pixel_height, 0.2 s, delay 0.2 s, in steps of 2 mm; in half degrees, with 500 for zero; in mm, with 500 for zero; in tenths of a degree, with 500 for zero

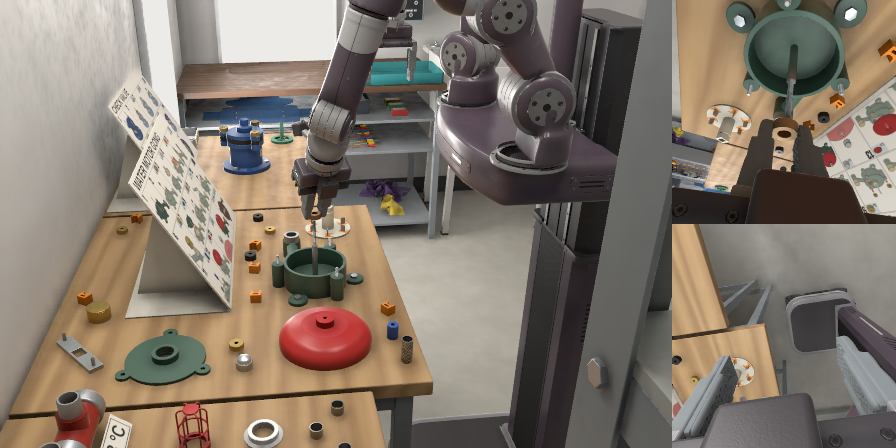R 127 382 1635, 0 100 1, 99 0 14, 94. L -44 526 1171, -16 90 41, -93 0 -37, 21. Base. Camera 1545, 0 43 90, 100 1 0

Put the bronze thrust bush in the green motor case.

R388075582 L313230487500500500479 B500500500
